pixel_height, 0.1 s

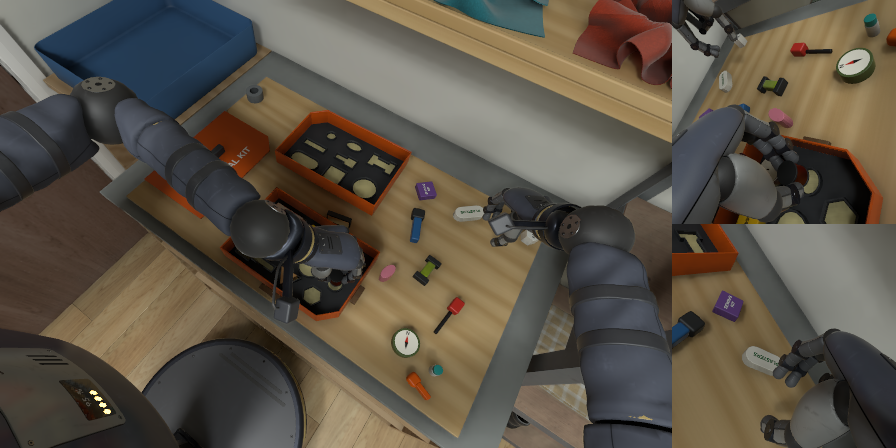R 322 550 280, -1 100 0, 7 0 100, 37, tips 15 21 124, 24 73 126, 6 73 125, -10 40 66, -21 40 59. L 25 576 191, 0 100 0, -98 0 -19, 17, tips 15 -30 125, 24 -61 125, 7 -62 126, -10 -42 58, -22 -41 52. Base. Camera 642, 4 89 46, 100 -4 0

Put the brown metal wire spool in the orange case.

R507226091499519499499t500500500i500500500m500500500r500501499l499500500 L335275060500500500485t501493498i499505499m500502499r500500500l500500500 B500500500
